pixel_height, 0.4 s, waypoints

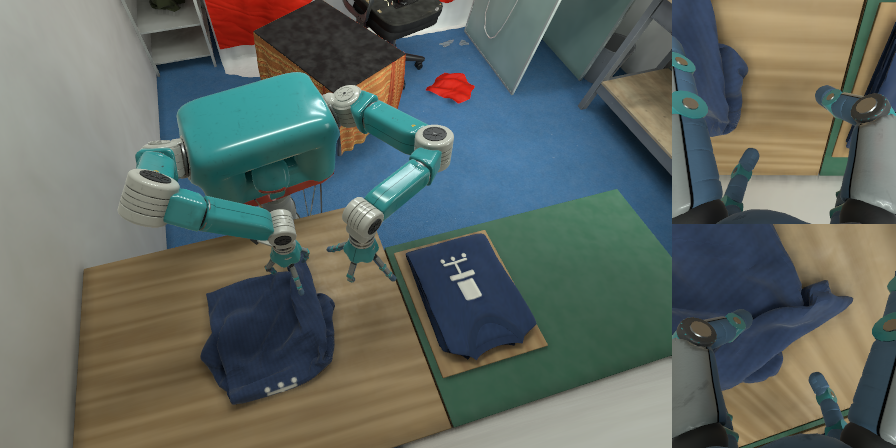R -133 996 442, -1 100 -1, 90 2 43, 73, tips 0 -43 124, 96 0 108, 0 44 123, -93 0 112. L 65 915 409, 3 100 -8, 48 6 87, 73, tips 0 43 124, 92 0 112, 0 -44 123, -93 0 111. Base. Camera 1132, 0 86 50, 100 0 0

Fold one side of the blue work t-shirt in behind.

R298269062505515501499t500500500i499500500m500501500r497500496 L359264217500500500499t500500500i504500496m500499500r497500497 B500500500
